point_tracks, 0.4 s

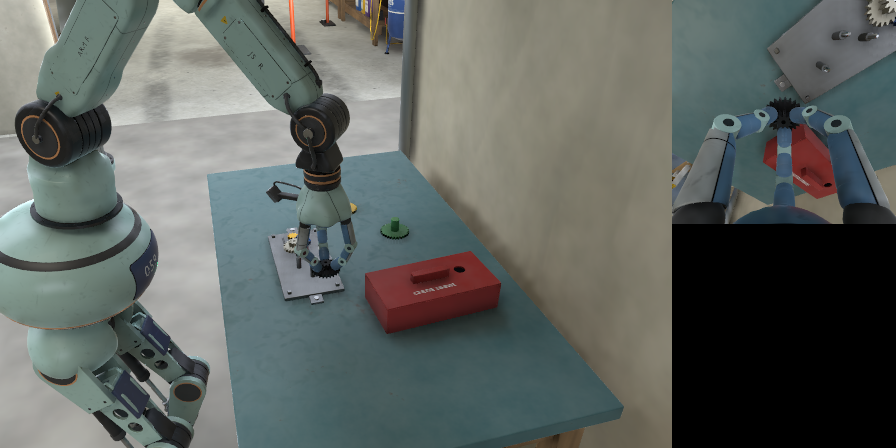R -18 63 960, 2 86 52, 78 -34 52, 18, tips 0 -18 147, 14 8 147, -15 9 147. Base. Camera 648, -2 -85 -52
0: (322.3, 198.3, 0.898)
1: (315.8, 263.0, 0.950)
2: (333.2, 254.9, 0.970)
3: (0.000, -0.018, 0.147)
4: (0.014, 0.008, 0.147)
5: (-0.015, 0.009, 0.147)
base: (0.000, 0.000, 0.000)

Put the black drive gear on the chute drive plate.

0: (308.4, 173.1, 0.977)
1: (305.6, 232.4, 1.033)
2: (316.1, 228.6, 1.044)
3: (0.000, -0.011, 0.144)
4: (0.009, 0.005, 0.144)
5: (-0.008, 0.005, 0.144)
